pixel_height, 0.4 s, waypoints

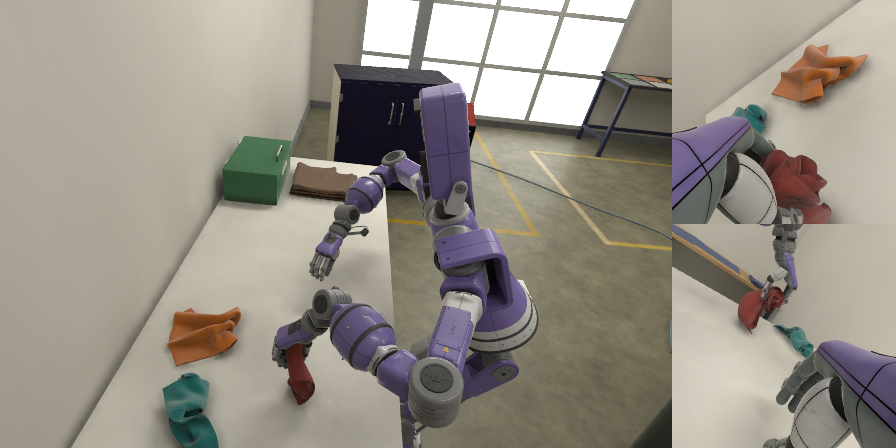R 41 909 1087, -16 94 -30, -44 -34 -83, 36, tips 15 21 124, 21 72 125, 4 72 125, -13 72 122. L -28 871 714, 12 99 0, 99 -13 -5, 22, tips 15 -28 124, 21 -66 125, 4 -65 126, -13 -65 122. Base. Camera 991, 5 54 84, 100 -9 0

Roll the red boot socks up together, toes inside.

R323274083500500500501t500500500i499500500m500500500 L292352128498499472498t499498500i500500500m500500500r500500500 B500500500
